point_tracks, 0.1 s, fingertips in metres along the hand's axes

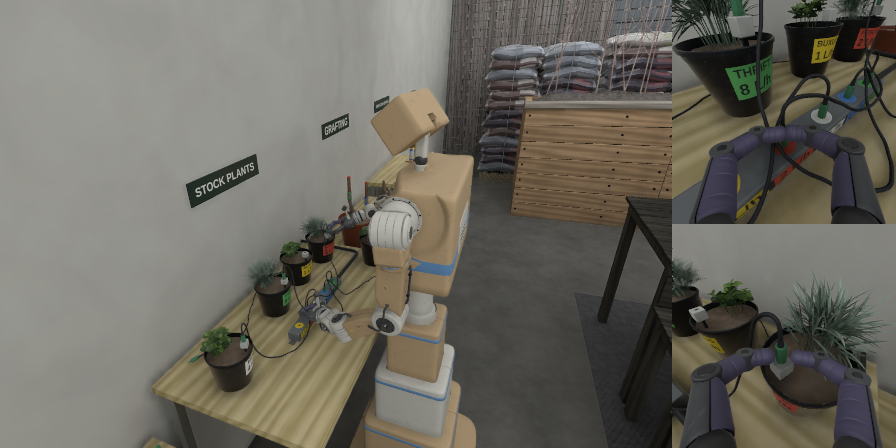R -44 33 1869, -92 40 7, -10 -39 91, 16, tips 0 -18 130, 0 15 130. L -111 329 1498, -43 -1 90, 88 -24 42, 0, tips 0 7 130, 0 -5 129. Base. Camera 983, -5 -91 -42
0: (348.4, 220.0, 1.861)
1: (326.4, 231.2, 1.852)
2: (325.8, 228.2, 1.885)
3 thumb: (0.000, -0.018, 0.130)
4 index: (0.000, 0.015, 0.130)
10: (318.9, 312.8, 1.390)
11: (309.3, 305.2, 1.502)
12: (304.8, 306.9, 1.494)
13 thumb: (0.000, 0.007, 0.130)
14 index: (0.000, -0.005, 0.129)
base: (0.000, 0.000, 0.000)

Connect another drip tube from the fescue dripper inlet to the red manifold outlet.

0: (348.1, 216.9, 1.849)
1: (326.0, 228.1, 1.840)
2: (325.4, 225.1, 1.873)
3 thumb: (0.000, -0.017, 0.130)
4 index: (0.000, 0.016, 0.131)
10: (318.8, 312.8, 1.391)
11: (309.2, 305.3, 1.503)
12: (304.6, 307.0, 1.495)
13 thumb: (0.000, 0.004, 0.128)
14 index: (0.000, 0.001, 0.127)
